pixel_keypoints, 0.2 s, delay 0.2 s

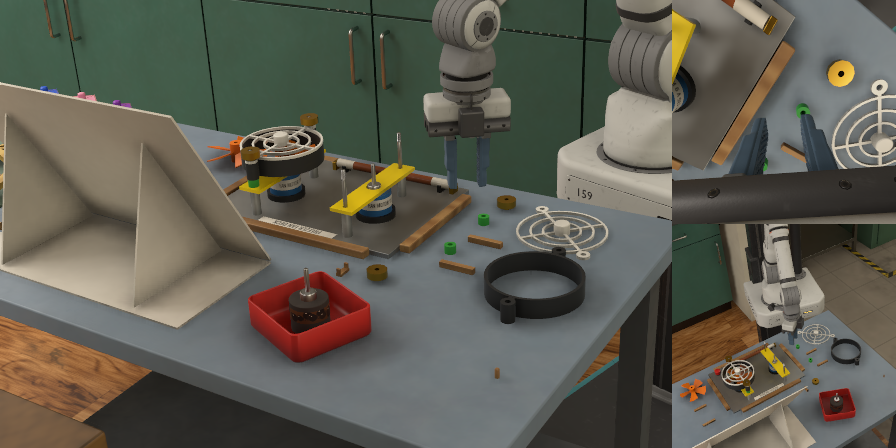R 182 -65 1526, 6 90 44, 100 -8 4, 30. Base. Camera 699, -7 -89 -44

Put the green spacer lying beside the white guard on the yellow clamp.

R645329500629454496661445503 B500500500
